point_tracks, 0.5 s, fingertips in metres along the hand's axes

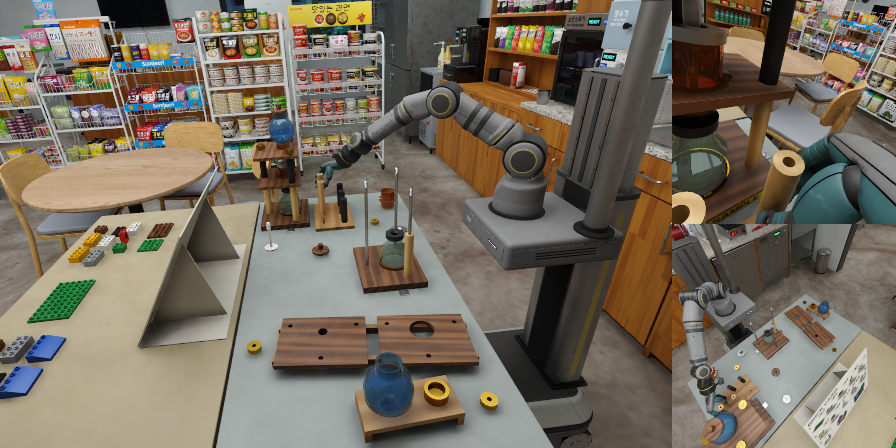R -54 -134 1404, -36 92 16, -56 -35 75, 17, tips 13 24 104, 18 53 105, 4 53 105. Base. Camera 615, -5 -89 -46
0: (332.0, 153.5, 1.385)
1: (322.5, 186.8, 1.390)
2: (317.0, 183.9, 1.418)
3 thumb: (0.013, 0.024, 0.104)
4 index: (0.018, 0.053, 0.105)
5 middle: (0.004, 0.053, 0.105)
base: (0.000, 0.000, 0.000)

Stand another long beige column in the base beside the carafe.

0: (331.7, 124.8, 1.332)
1: (321.0, 159.1, 1.341)
2: (317.6, 157.7, 1.357)
3 thumb: (0.014, 0.031, 0.102)
4 index: (0.018, 0.048, 0.104)
5 middle: (0.003, 0.049, 0.104)
